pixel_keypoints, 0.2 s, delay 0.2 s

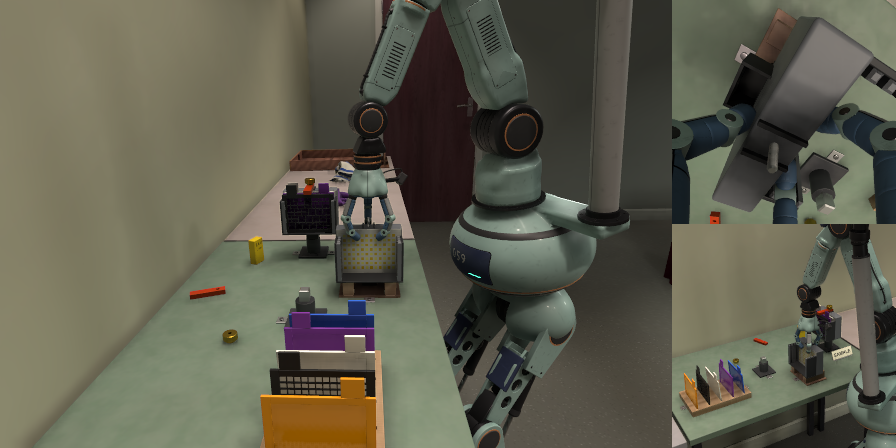R 73 19 970, 3 95 31, -7 31 -95, 44, tips 0 -31 147, 25 16 146, -25 16 146. Base. Camera 1222, -4 -95 -31

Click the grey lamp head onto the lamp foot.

R526407474527483466527491485t500528488i475481487m525481486 B500500500
